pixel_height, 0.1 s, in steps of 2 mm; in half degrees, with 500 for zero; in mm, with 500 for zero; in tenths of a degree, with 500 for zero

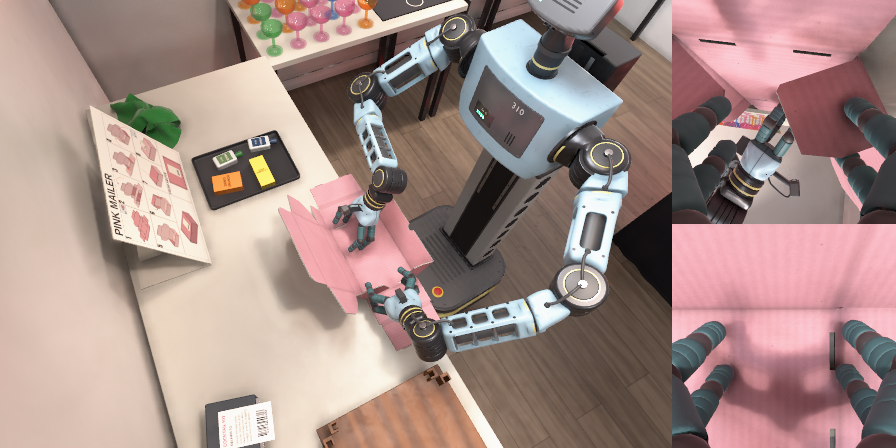R 57 1041 558, -42 88 -21, -44 0 90, 80, tips 19 -48 131, 19 48 131, -19 49 131, -19 -48 131. L 150 994 388, -26 57 78, -91 13 -40, 78, tips 19 50 131, 19 -45 131, -19 -45 131, -19 46 131. Base. Camera 1886, 2 87 49, 100 -2 0

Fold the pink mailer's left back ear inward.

R348234418500500500500i500500500m500487501r500507502 L394279445506501490475t500487500i500514499m500515499r500485500 B500500500
